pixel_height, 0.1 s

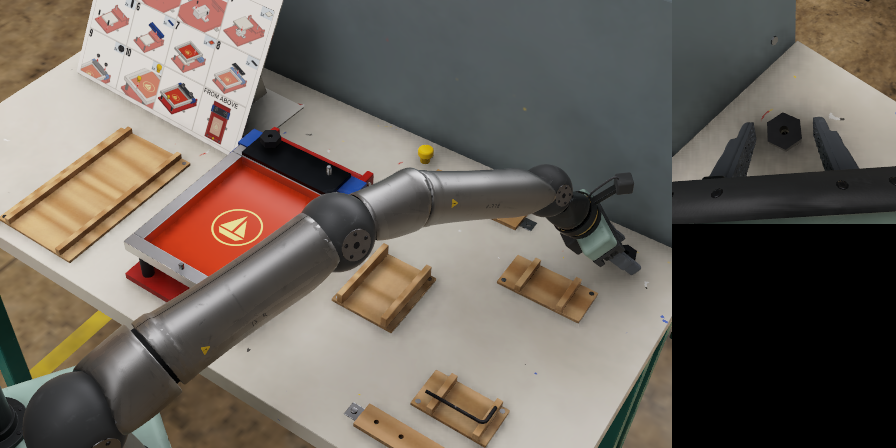R 462 1101 1027, 69 71 12, 17 0 -98, 55. Base. Camera 1121, 0 71 70, 100 0 0

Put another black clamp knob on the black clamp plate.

R623252017500500500500 B500500500
